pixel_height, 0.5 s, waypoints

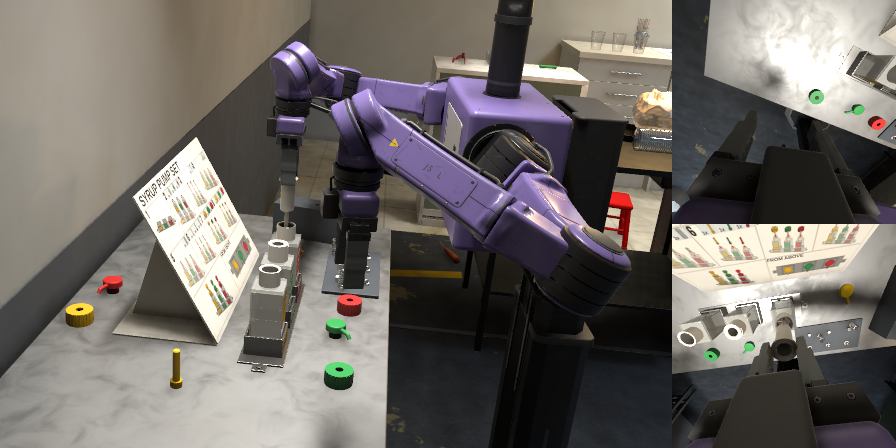R -56 447 1450, 0 100 0, 4 0 100, 35. L 53 443 1019, 0 100 0, -14 0 99, 74. Base. Camera 705, 3 35 94, 100 -8 0

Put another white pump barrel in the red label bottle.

R286209188500500500465 L348266262
